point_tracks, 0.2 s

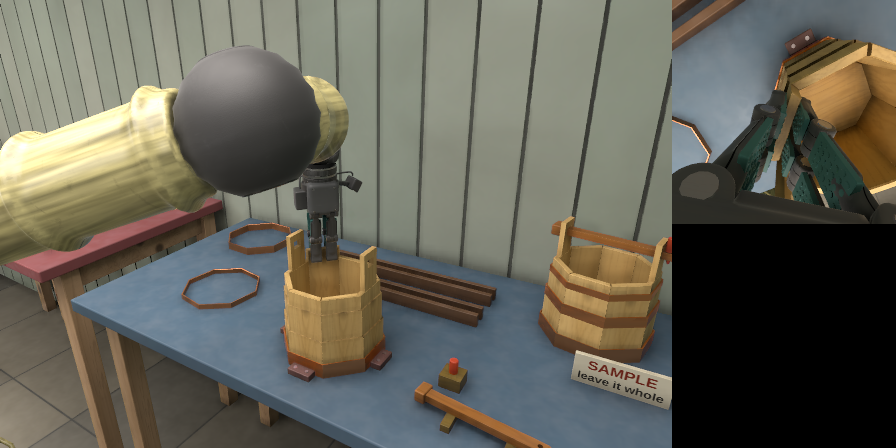R -25 52 946, 3 93 37, 20 36 -91, 8. Camera 563, -3 -93 -37
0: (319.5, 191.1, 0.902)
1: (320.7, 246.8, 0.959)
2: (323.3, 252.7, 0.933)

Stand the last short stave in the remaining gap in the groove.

0: (319.9, 193.8, 0.903)
1: (321.4, 250.1, 0.957)
2: (323.3, 254.4, 0.938)
